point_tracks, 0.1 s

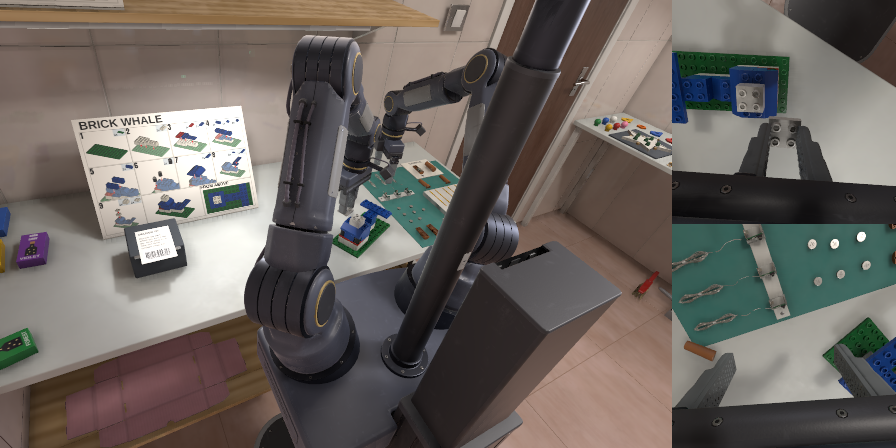R 149 -171 1232, -13 76 64, 25 65 -72, 97. L 28 -47 1021, -14 77 63, -60 44 -67, 25. Base. Camera 1551, 13 -76 -63
0: (390.4, 135.0, 1.155)
1: (376.0, 159.5, 1.274)
2: (388.5, 179.6, 1.189)
10: (353.3, 166.1, 0.945)
11: (340.7, 208.7, 1.006)
12: (350.5, 201.8, 1.036)
base: (0.000, 0.000, 0.000)

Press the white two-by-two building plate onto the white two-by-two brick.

0: (390.3, 135.0, 1.155)
1: (375.9, 159.4, 1.274)
2: (388.4, 179.6, 1.189)
10: (365.9, 166.1, 0.969)
11: (354.5, 206.7, 1.034)
12: (360.8, 201.7, 1.055)
